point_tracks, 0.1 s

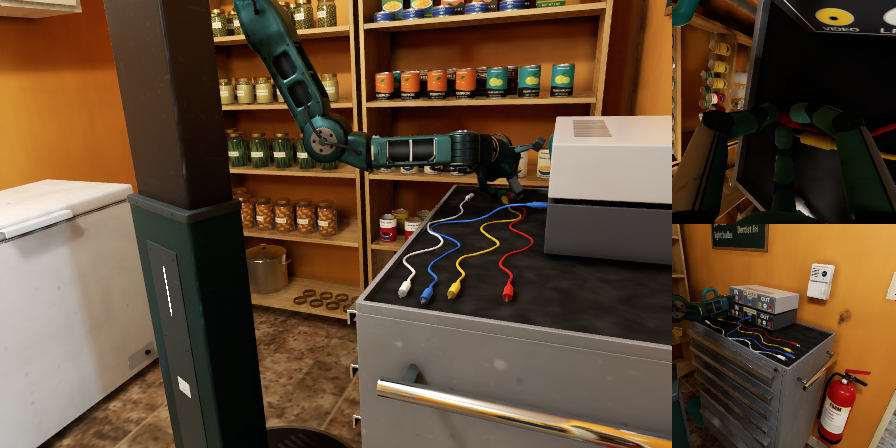R 397 -75 1129, 51 55 66, -50 82 -29, 14, tips 0 -16 151, 14 8 151, -13 8 151. Base. Camera 1272, -5 -95 -30
0: (493.3, 156.7, 1.050)
1: (512.0, 184.3, 1.134)
2: (506.0, 196.3, 1.124)
3: (0.000, -0.016, 0.151)
4: (0.014, 0.008, 0.151)
5: (-0.013, 0.008, 0.151)
base: (0.000, 0.000, 0.000)

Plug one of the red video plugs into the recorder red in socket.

0: (493.7, 159.0, 1.050)
1: (510.9, 189.1, 1.133)
2: (507.4, 196.1, 1.127)
3: (0.000, -0.008, 0.146)
4: (0.003, 0.001, 0.144)
5: (-0.002, 0.002, 0.144)
